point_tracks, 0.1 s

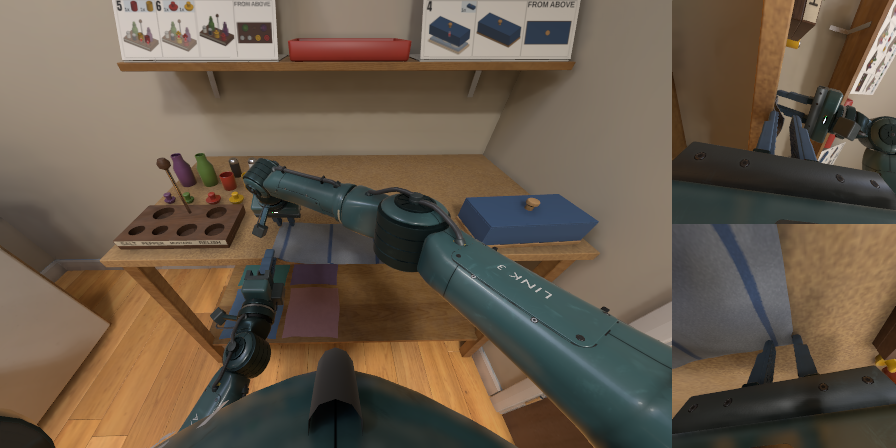R -143 -7 636, 1 40 92, -100 -1 1, 25. L -157 81 537, -2 -69 73, 1 -73 -69, 18. Base. Head 0 41. Camera 471, 0 -75 -66
0: (274.0, 199.5, 0.526)
1: (292.8, 220.6, 0.636)
2: (276.8, 220.5, 0.637)
10: (258.3, 304.6, 0.450)
11: (268.1, 251.9, 0.524)
12: (271.0, 261.7, 0.550)
base: (0.000, 0.000, 0.000)
head: (-0.001, 0.720)

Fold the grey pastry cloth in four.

0: (275.0, 200.2, 0.528)
1: (292.9, 221.2, 0.637)
2: (278.4, 221.0, 0.638)
10: (258.7, 303.1, 0.452)
11: (268.6, 251.6, 0.528)
12: (271.2, 260.7, 0.552)
head: (0.001, 0.720)
